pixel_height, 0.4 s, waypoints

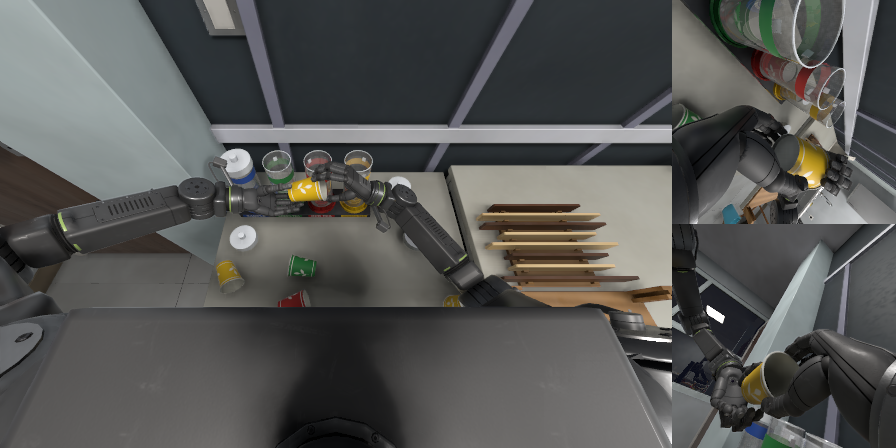R -35 430 310, -97 25 0, -24 -95 18, 54, tips 13 8 104, 18 74 105, 3 74 105, -10 71 102, -24 71 91. L -101 444 312, 96 -26 5, -24 -93 -27, 57, tips 13 -5 105, 18 -75 106, 4 -74 105, -10 -74 102, -22 -72 93. Base. Head 0 63. Camera 648, 0 89 45, 100 0 0

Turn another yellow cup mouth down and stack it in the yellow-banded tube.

R320188218500500500485t500505500i500498500m500498500r500500500l501501500 L294191204500500500488t500494500i500506500m500508500r500508500l499505499 B500500500 E500499
